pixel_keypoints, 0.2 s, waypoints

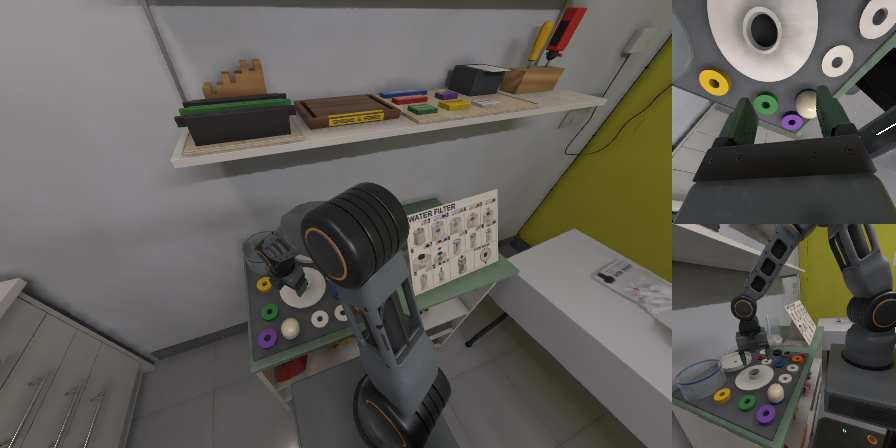R -139 185 690, 7 67 74, 87 33 -37, 73. Base. Camera 744, 0 -73 -68

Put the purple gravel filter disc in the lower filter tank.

R425606453424623454447646453 B500500501
